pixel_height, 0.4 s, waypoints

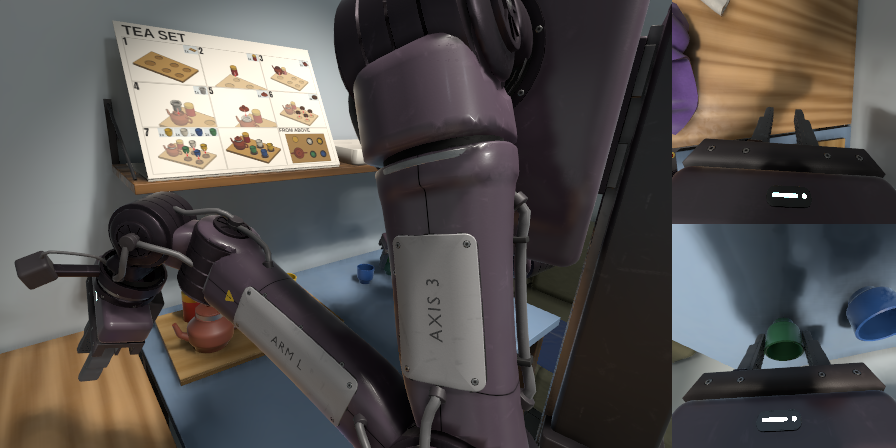R 196 468 1065, -12 91 40, -95 1 -31, 52. L -289 312 383, -51 86 7, -50 -36 79, 30. Base. Camera 502, 1 31 95, 100 -5 0

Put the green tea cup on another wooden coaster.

R390262036500500500493 L089357190501499500500 B500500500
